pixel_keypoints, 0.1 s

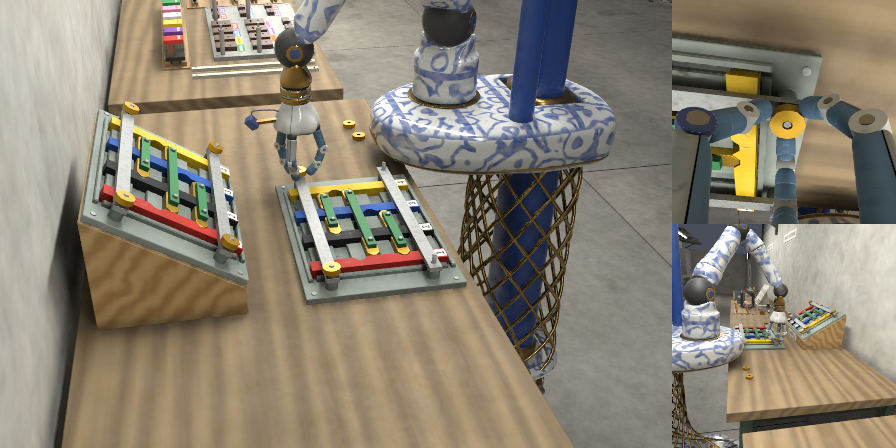R -76 -108 1624, 1 87 49, 21 -48 85, 28, tips 0 -20 145, 19 12 147, -20 14 146. Base. Camera 784, 0 -86 -51

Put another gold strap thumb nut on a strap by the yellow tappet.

R461336500459428498466410503t500494500i504503499m495501500 B500500500
